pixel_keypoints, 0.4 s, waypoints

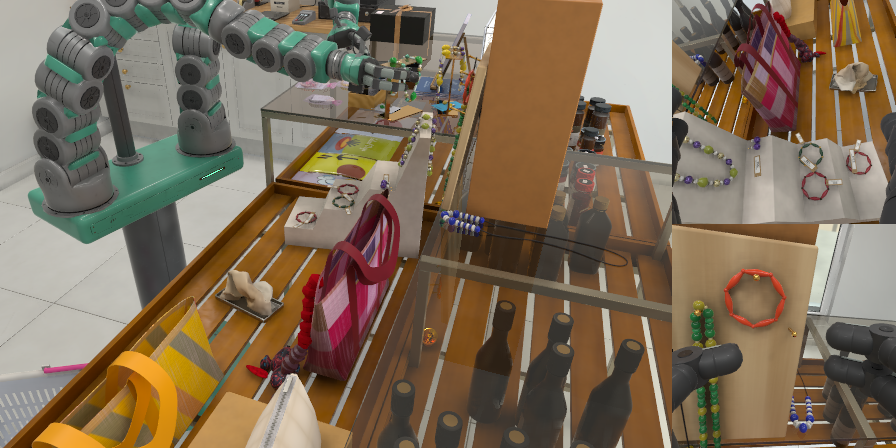R 151 -282 1060, 89 29 -36, -44 31 -85, 49, tips 0 -34 131, 12 32 131, -12 32 132. L 12 -405 1378, -8 85 -52, -90 16 40, 126, tips 0 75 145, 12 -74 147, -12 -74 147. Camera 850, 0 -85 -53

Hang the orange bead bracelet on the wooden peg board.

done
